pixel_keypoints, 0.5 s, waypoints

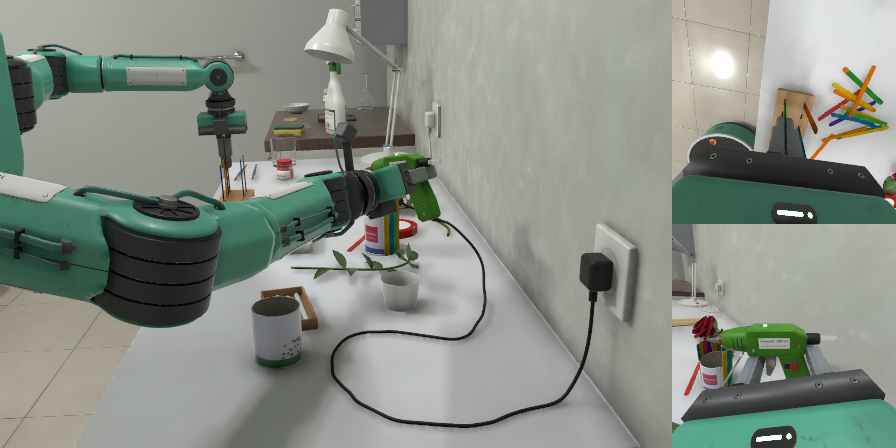R 126 -76 1068, 69 -22 69, 67 -18 -72, 55. L -265 -149 1593, 4 93 36, 100 -5 2, 1. Base. Camera 438, -4 -95 -30

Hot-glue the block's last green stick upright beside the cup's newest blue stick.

R528449500 L384304496392379493386380493 B500500500
